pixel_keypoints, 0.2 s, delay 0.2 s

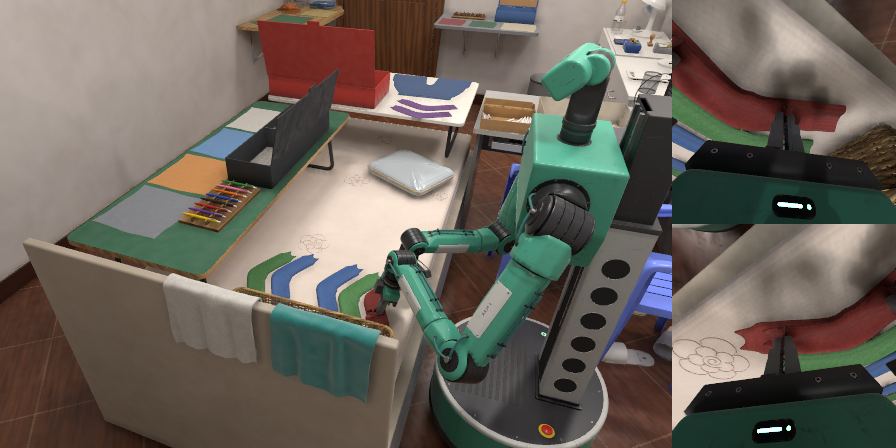R 205 204 1673, -22 70 68, -64 42 -64, 3. L 144 280 1564, -26 79 55, -1 57 -82, 3. Base. Camera 1150, 0 -82 -57

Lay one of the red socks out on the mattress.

R571548507565575514555588500 L555592489544642480542622500 B500500500
